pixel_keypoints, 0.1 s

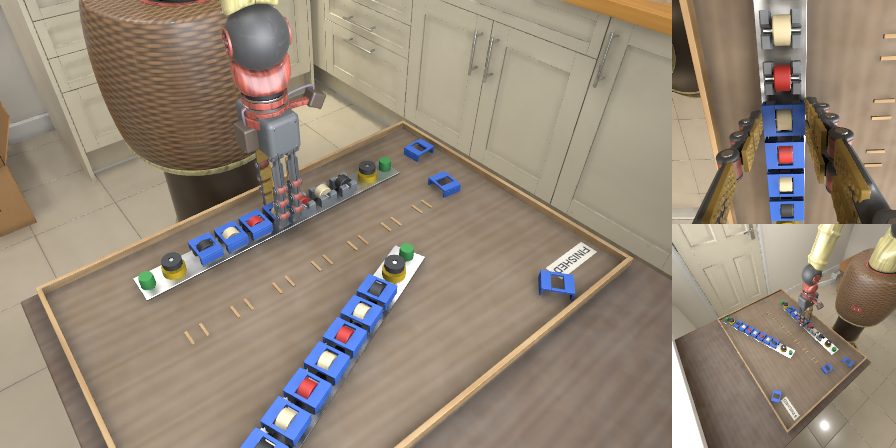R -93 -31 857, 2 73 68, 61 53 -59, 44. Base. Camera 599, -2 -74 -67

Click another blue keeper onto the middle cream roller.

R435386514433465509452491516 B500500500
